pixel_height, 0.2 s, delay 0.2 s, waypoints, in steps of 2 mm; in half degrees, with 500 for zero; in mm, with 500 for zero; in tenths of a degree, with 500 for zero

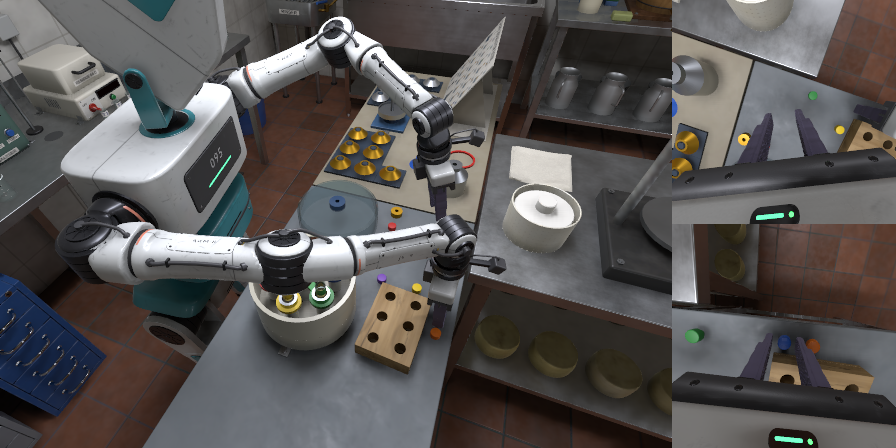R 206 771 428, 7 100 -3, -40 0 -92, 40. L 220 652 642, 20 98 2, 9 0 -100, 39. Base. Camera 1654, -3 73 68, 100 4 0

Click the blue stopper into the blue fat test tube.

R440312441 L437208501500500499500 B500500500
